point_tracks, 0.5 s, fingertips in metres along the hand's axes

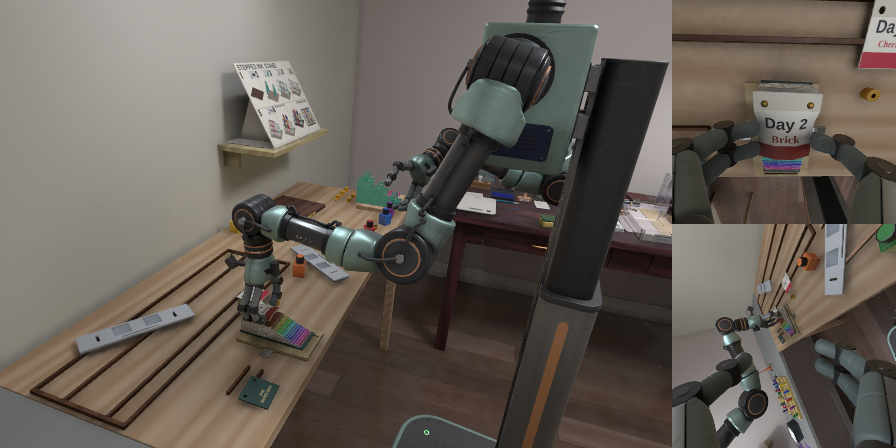R 154 -77 1149, -70 64 -33, 41 73 55, 67, tips 0 -43 142, 12 41 143, -12 41 143. L -156 197 958, 3 92 38, 37 -36 85, 48, tips 0 34 132, 12 -31 131, -12 -31 131. Base. Camera 615, 5 -92 -39
0: (421.2, 167.3, 1.188)
1: (387.2, 181.4, 1.125)
2: (398.0, 206.4, 1.173)
3 thumb: (0.000, -0.043, 0.142)
4 index: (0.012, 0.041, 0.143)
5 middle: (-0.012, 0.041, 0.143)
10: (259.5, 263.7, 0.913)
11: (272.2, 303.8, 0.987)
12: (256.6, 320.3, 0.929)
13 thumb: (0.000, 0.034, 0.132)
14 index: (0.012, -0.031, 0.131)
15 middle: (-0.012, -0.031, 0.131)
base: (0.000, 0.000, 0.000)

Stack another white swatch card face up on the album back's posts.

0: (421.3, 167.3, 1.188)
1: (387.2, 181.5, 1.125)
2: (398.1, 206.4, 1.173)
3 thumb: (0.000, -0.043, 0.141)
10: (258.5, 264.6, 0.914)
11: (271.5, 305.0, 0.987)
12: (256.6, 320.8, 0.931)
13 thumb: (0.000, 0.033, 0.132)
14 index: (0.012, -0.030, 0.131)
15 middle: (-0.012, -0.030, 0.131)
